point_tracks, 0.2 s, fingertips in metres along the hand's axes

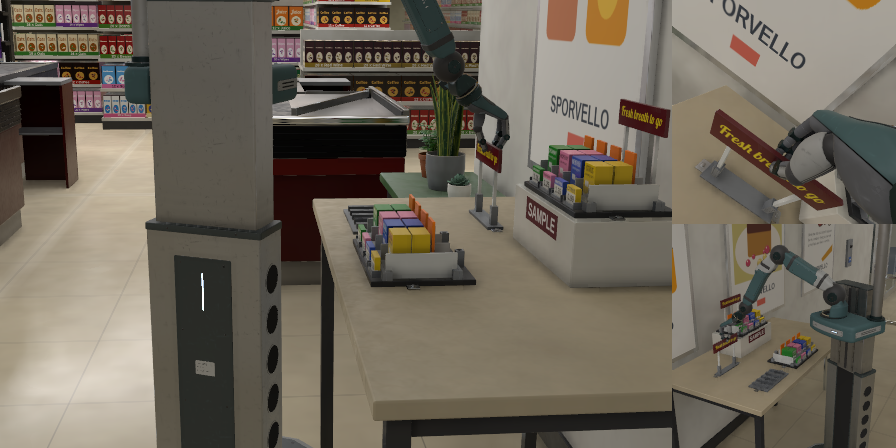R 380 -192 2119, 1 93 37, 100 -4 8, 3, tips 15 37 124, 21 55 125, 4 55 125. Base. Camera 1348, 1 -97 -24
0: (491.1, 98.2, 2.074)
1: (483.7, 145.9, 2.118)
2: (493.0, 145.6, 2.120)
3 thumb: (0.015, 0.037, 0.124)
4 index: (0.021, 0.055, 0.125)
5 middle: (0.004, 0.055, 0.125)
base: (0.000, 0.000, 0.000)

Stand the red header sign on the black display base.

0: (491.2, 96.1, 2.073)
1: (484.5, 143.9, 2.117)
2: (492.4, 143.6, 2.118)
3 thumb: (0.016, 0.049, 0.120)
4 index: (0.020, 0.048, 0.122)
5 middle: (0.004, 0.050, 0.123)
